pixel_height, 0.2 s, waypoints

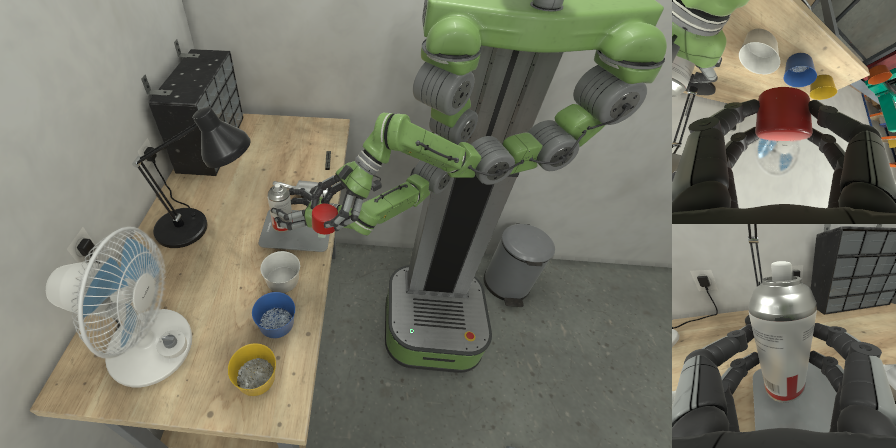R -159 824 839, -92 16 35, 36 0 93, 58, tips 19 -37 146, 18 37 146, -18 36 146, -18 -37 146. L -24 693 675, -60 73 -33, 47 -1 -88, 50, tips 19 33 146, 18 -34 146, -18 -35 146, -18 35 146. Camera 968, 0 73 68, 100 0 0

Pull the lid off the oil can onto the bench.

R270198141500500500485t500543482i500439466m500440465r500559467 L317223234500506501485t499459481i500560464m500559466r500442467
